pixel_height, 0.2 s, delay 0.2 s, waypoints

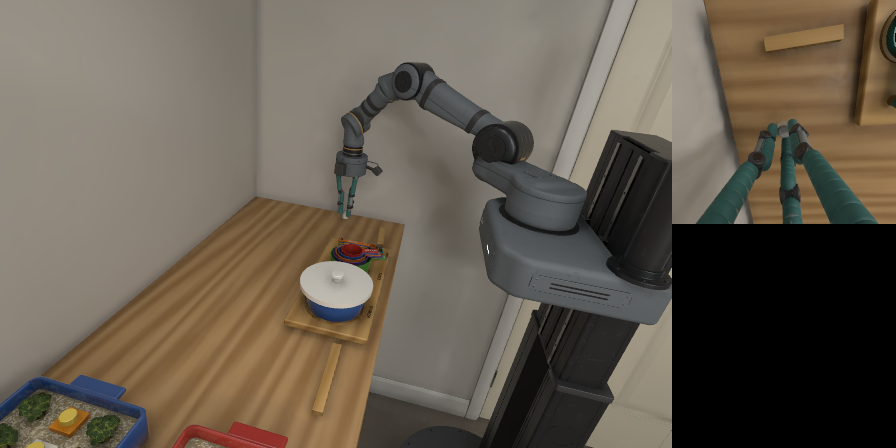R 84 551 1202, 0 100 0, 41 0 -91, 20. Base. Camera 608, 4 45 89, 100 -9 0

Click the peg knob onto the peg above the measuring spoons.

R345203095500500500491 B499500500
